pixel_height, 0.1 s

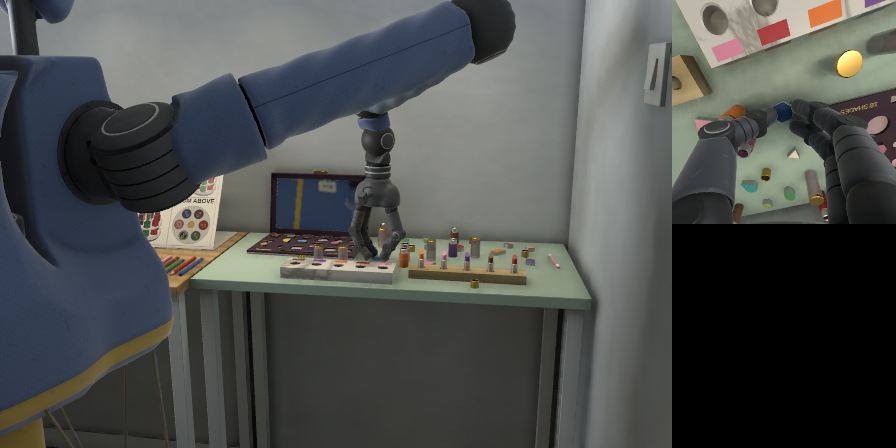R 92 430 1501, -1 100 0, -83 0 55, 16, tips 0 -20 177, 15 19 178, -15 19 178. Base. Camera 459, 0 24 97, 100 1 0

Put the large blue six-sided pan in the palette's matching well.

R376251027500500500501t500500500i500500500m500501500 B500500500
